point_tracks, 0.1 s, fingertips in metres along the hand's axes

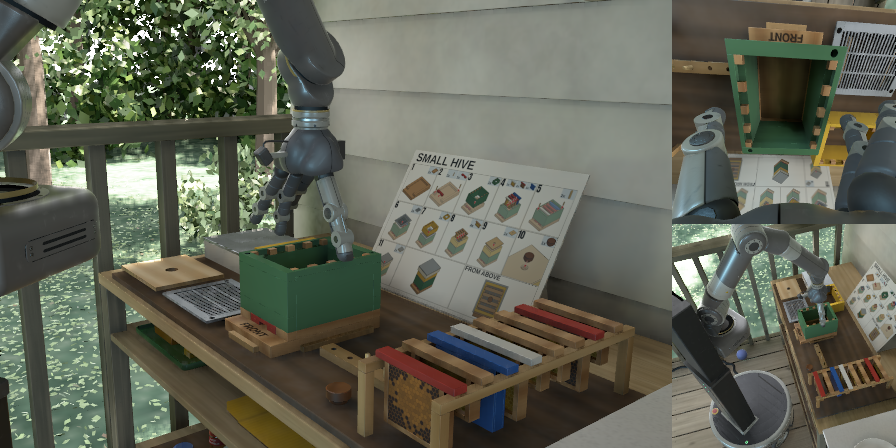R -42 18 1130, -2 97 24, -60 -20 77, 152, tips 0 -93 176, 30 121 160, 0 90 178, -30 121 160. Base. Camera 445, 0 -97 -23
0: (309.6, 161.2, 1.101)
1: (341.1, 246.0, 1.063)
2: (280.6, 223.3, 1.196)
3 thumb: (0.000, -0.093, 0.176)
4 index: (0.030, 0.121, 0.160)
5 middle: (0.000, 0.090, 0.178)
6 ring: (-0.030, 0.121, 0.160)
base: (0.000, 0.000, 0.000)

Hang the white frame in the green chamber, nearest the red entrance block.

0: (309.6, 160.9, 1.101)
1: (341.1, 245.7, 1.063)
2: (280.6, 223.1, 1.196)
3 thumb: (0.000, -0.091, 0.176)
4 index: (0.030, 0.124, 0.157)
5 middle: (0.000, 0.088, 0.178)
6 ring: (-0.030, 0.124, 0.157)
